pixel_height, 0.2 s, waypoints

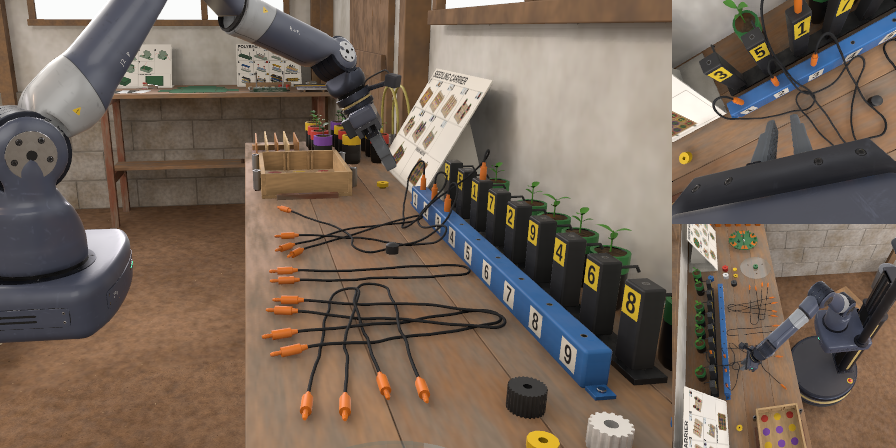R 105 252 1221, 49 87 -4, -7 -1 -100, 21. Base. Camera 373, 0 30 96, 100 0 0

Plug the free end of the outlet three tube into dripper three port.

R370155132504518530500 B500500501
